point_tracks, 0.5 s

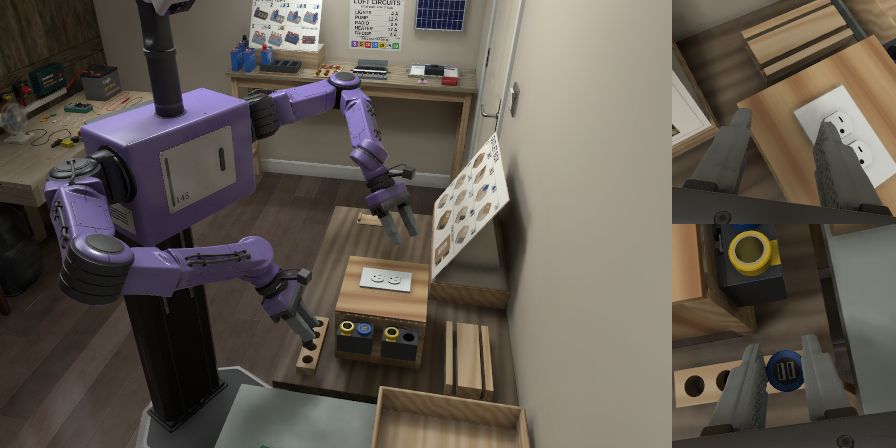R -58 229 1157, 54 76 36, -18 52 -83, 29. L 165 27 1269, 41 91 0, -76 34 -56, 49. Base. Camera 934, 1 -84 -54
0: (276.3, 288.7, 1.114)
1: (310.8, 320.2, 1.177)
2: (305.8, 335.8, 1.136)
10: (383.3, 188.7, 1.269)
11: (393.8, 239.5, 1.249)
12: (413.7, 229.3, 1.288)
base: (0.000, 0.000, 0.000)

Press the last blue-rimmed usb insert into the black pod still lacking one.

0: (305.4, 251.8, 1.053)
1: (338.7, 291.4, 1.105)
2: (337.0, 297.6, 1.089)
10: (383.3, 188.7, 1.269)
11: (393.8, 239.5, 1.250)
12: (413.6, 229.2, 1.288)
